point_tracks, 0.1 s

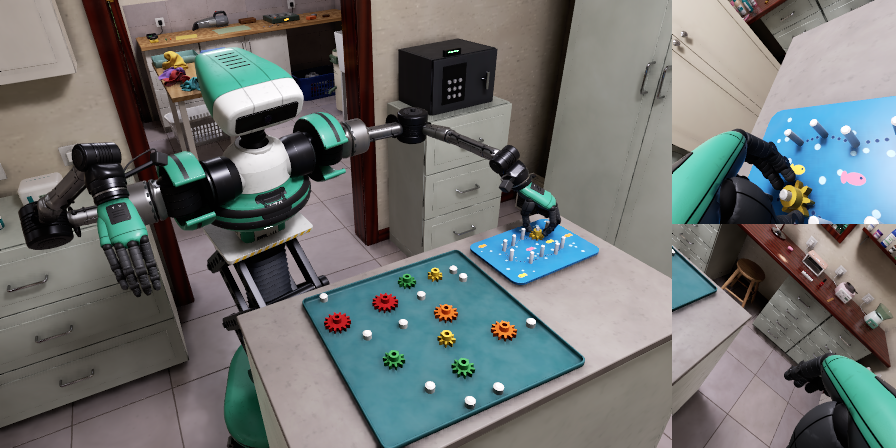R -354 84 900, 7 85 52, 50 43 -76, 96, tips 15 -12 123, 21 106 124, 4 106 125, -13 107 122, -28 104 102. L 559 14 1338, 10 85 52, -91 -13 39, 28, tips 14 -25 124, 24 -68 125, 6 -68 126, -10 -42 57, -22 -41 52. Base. Camera 1665, -7 -85 -52
0: (126.5, 212.5, 0.838)
1: (139.5, 253.1, 0.944)
2: (151.9, 284.2, 0.857)
3: (0.015, -0.012, 0.123)
4: (0.021, 0.106, 0.124)
5: (0.004, 0.106, 0.125)
6: (-0.013, 0.107, 0.122)
7: (-0.028, 0.104, 0.102)
10: (541.8, 190.0, 1.275)
11: (527.4, 227.0, 1.348)
12: (545.9, 229.4, 1.329)
13: (0.014, -0.025, 0.124)
14: (0.024, -0.068, 0.125)
15: (0.006, -0.068, 0.126)
16: (-0.010, -0.042, 0.057)
17: (-0.022, -0.041, 0.052)
base: (0.000, 0.000, 0.000)

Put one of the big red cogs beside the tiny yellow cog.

0: (126.4, 212.7, 0.837)
1: (139.4, 253.3, 0.944)
2: (151.8, 284.3, 0.856)
10: (541.8, 189.9, 1.275)
11: (525.9, 226.8, 1.349)
12: (547.5, 229.5, 1.327)
13: (0.015, -0.021, 0.124)
14: (0.024, -0.072, 0.125)
15: (0.006, -0.072, 0.126)
16: (-0.010, -0.041, 0.060)
17: (-0.021, -0.038, 0.056)
